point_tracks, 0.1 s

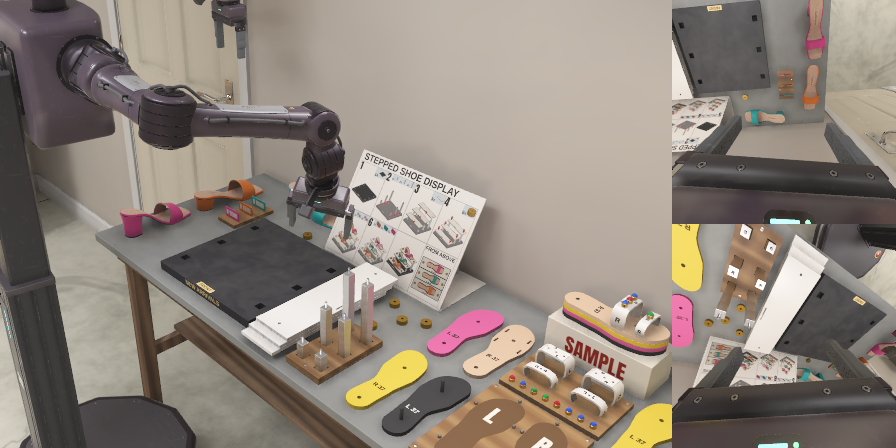R -35 5 1668, -5 63 77, -96 -23 13, 110. L -284 -473 2092, -1 88 48, -56 -40 73, 110. Base. Camera 1106, 1 -88 -48
0: (320.5, 188.2, 1.575)
1: (347.8, 232.4, 1.660)
2: (289.6, 218.3, 1.677)
10: (227.0, 2.3, 2.034)
11: (218.6, 41.9, 2.139)
12: (240.9, 53.2, 2.044)
base: (0.000, 0.000, 0.000)

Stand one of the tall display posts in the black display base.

0: (324.3, 196.3, 1.608)
1: (350.1, 237.0, 1.699)
2: (290.9, 231.6, 1.695)
10: (227.1, 2.2, 2.035)
11: (218.7, 41.9, 2.139)
12: (241.1, 53.2, 2.045)
